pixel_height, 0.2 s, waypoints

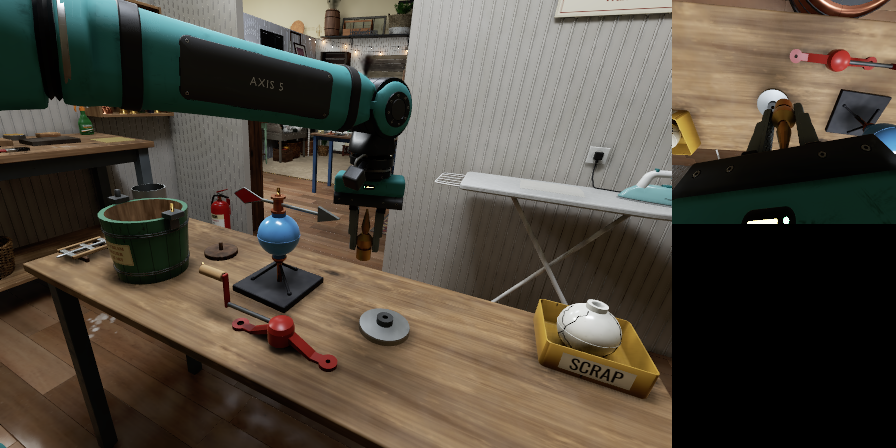R 62 233 516, 0 100 0, -99 0 16, 28. Camera 471, 2 36 93, 100 -5 0

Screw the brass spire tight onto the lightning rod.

R347221262500456501490
